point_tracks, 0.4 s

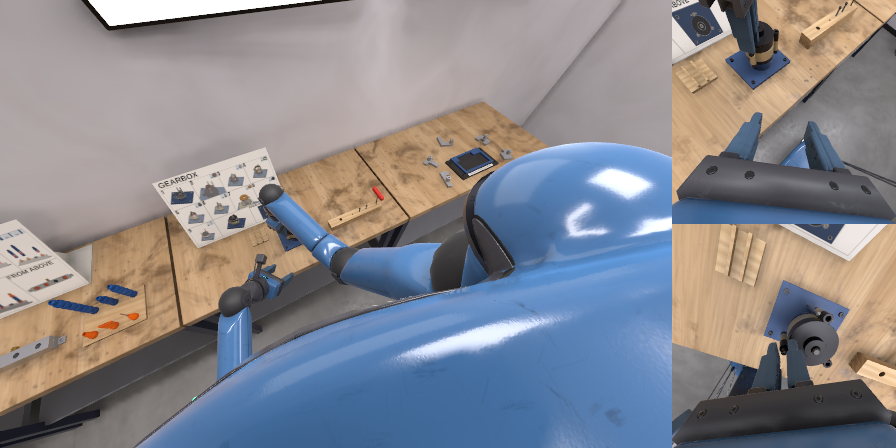R -197 27 880, 0 51 86, 51 -74 44, 14. L -187 168 766, 27 -11 95, 91 37 -22, 60. Base. Camera 881, 0 -51 -86
0: (278.1, 213.3, 0.776)
1: (282.1, 233.2, 0.873)
2: (287.3, 226.6, 0.887)
10: (259.4, 285.4, 0.652)
11: (290.4, 276.9, 0.757)
12: (270.6, 267.3, 0.775)
base: (0.000, 0.000, 0.000)

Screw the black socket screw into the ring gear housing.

0: (278.1, 213.3, 0.776)
1: (284.7, 233.8, 0.871)
2: (284.7, 226.2, 0.888)
10: (259.5, 285.4, 0.651)
11: (290.5, 277.0, 0.757)
12: (270.6, 267.3, 0.775)
